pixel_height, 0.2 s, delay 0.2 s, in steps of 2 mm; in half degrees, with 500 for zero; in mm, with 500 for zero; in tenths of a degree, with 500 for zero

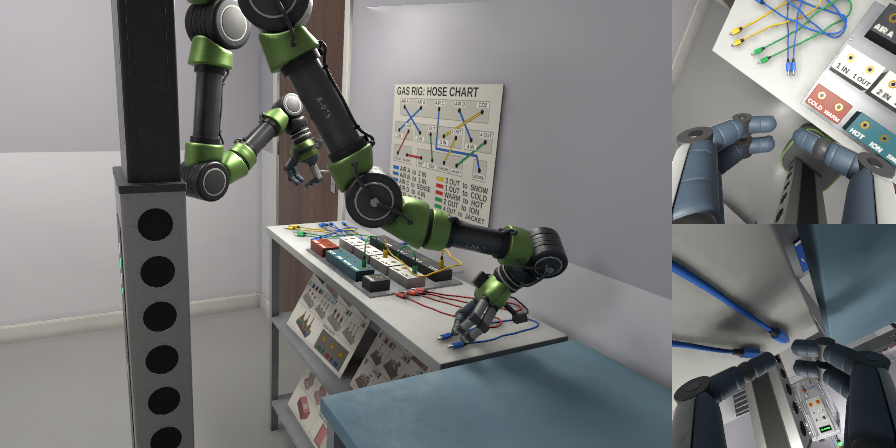R 253 458 952, -65 71 -26, 5 -30 -95, 16, tips 0 -17 130, 12 16 131, -12 16 130. L -90 274 1562, -4 94 34, 79 24 -56, 16, tips 0 17 129, 12 -16 131, -12 -16 130. Base. Camera 1334, 1 24 97, 100 -3 0

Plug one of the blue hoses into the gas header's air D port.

R455337435500500500499t500500500i500501499m500500500 L302185530500500500499t500500500i500499500m500500500 B500500500
